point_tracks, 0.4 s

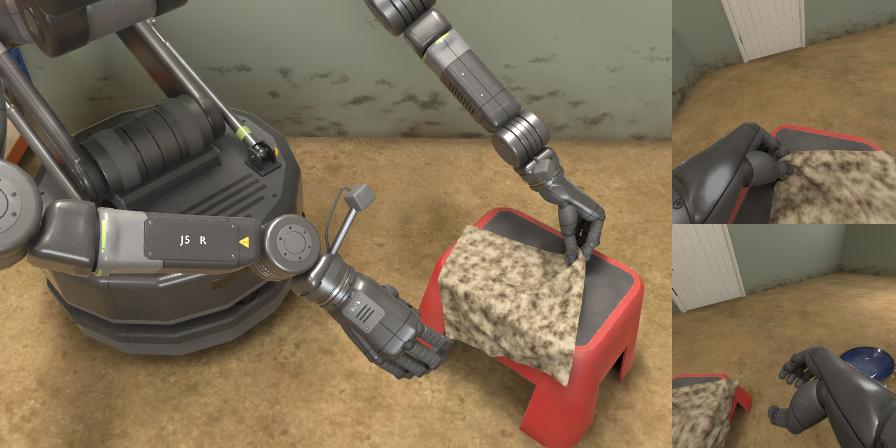R 114 133 869, 56 29 78, 54 58 -60, 41, tips 15 19 124, 21 75 125, 4 74 125, -13 75 122, -28 77 109. L 394 56 1138, -1 94 33, -100 -3 6, 0, tips 16 -45 125, 22 -56 127, 5 -47 124, -13 -47 121, -28 -49 109. Camera 1103, -3 -71 -71
0: (376.8, 310.4, 0.776)
1: (410.8, 312.3, 0.888)
2: (440.6, 344.7, 0.851)
3: (0.015, 0.019, 0.124)
4: (0.021, 0.075, 0.125)
5: (0.004, 0.074, 0.125)
6: (-0.013, 0.075, 0.122)
7: (-0.028, 0.077, 0.109)
10: (582.7, 187.1, 1.099)
11: (567.1, 256.7, 1.139)
12: (579.4, 257.2, 1.137)
13: (0.016, -0.045, 0.125)
14: (0.022, -0.056, 0.127)
15: (0.005, -0.047, 0.124)
16: (-0.013, -0.047, 0.121)
17: (-0.028, -0.049, 0.109)

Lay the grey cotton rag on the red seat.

0: (373.2, 309.4, 0.770)
1: (407.6, 311.0, 0.882)
2: (437.7, 343.6, 0.846)
3: (0.015, 0.018, 0.124)
6: (-0.013, 0.074, 0.122)
10: (584.3, 187.9, 1.096)
11: (569.7, 257.2, 1.138)
12: (582.0, 257.3, 1.137)
13: (0.021, -0.090, 0.097)
14: (0.019, -0.027, 0.112)
15: (0.005, -0.037, 0.119)
